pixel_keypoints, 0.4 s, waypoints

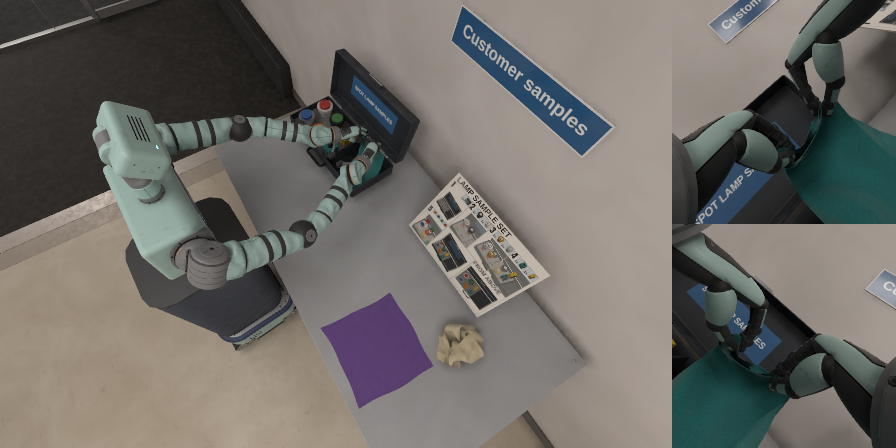R 156 -291 1292, 39 -18 90, 46 -82 -36, 0, tips 13 29 105, 18 42 105, 5 42 106. L 116 -341 1331, 66 18 73, -70 49 52, 0, tips 13 -37 102, 18 -47 105, 4 -46 104. Base. Camera 1207, -2 -44 -90

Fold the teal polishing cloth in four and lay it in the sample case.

R529382488538386487540382490t502520492i498488494m499493497 L509351488526372489529367489t502490496i499510496m500503499 B500500500
